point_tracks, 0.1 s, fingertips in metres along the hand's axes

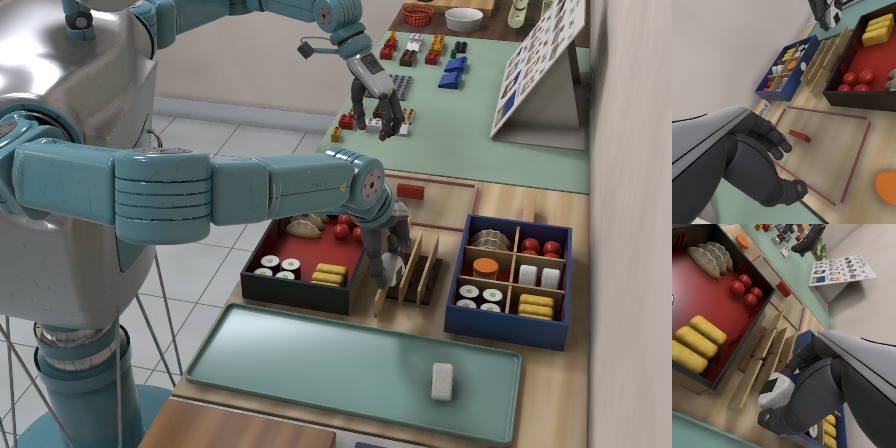R 81 63 1171, 15 88 45, 46 -47 76, 31, tips 15 14 124, 15 75 125, 6 44 69. L 70 -178 1488, 0 83 55, -72 -38 58, 40, tips 15 -20 124, 21 -74 125, 4 -74 125. Base. Camera 1590, -1 -83 -55
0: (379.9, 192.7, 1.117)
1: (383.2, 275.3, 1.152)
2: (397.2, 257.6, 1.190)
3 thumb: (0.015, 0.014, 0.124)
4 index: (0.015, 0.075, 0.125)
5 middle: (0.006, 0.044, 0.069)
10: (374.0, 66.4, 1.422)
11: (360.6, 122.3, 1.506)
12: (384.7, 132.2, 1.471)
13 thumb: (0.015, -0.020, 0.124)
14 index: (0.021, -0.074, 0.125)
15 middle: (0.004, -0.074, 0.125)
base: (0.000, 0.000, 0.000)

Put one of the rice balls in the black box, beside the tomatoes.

0: (354.7, 173.9, 1.161)
1: (361.8, 251.4, 1.201)
2: (369.9, 239.7, 1.230)
3 thumb: (0.015, 0.018, 0.124)
4 index: (0.015, 0.071, 0.125)
10: (374.1, 66.7, 1.422)
11: (360.7, 122.5, 1.506)
12: (384.8, 132.5, 1.472)
13 thumb: (0.015, -0.019, 0.124)
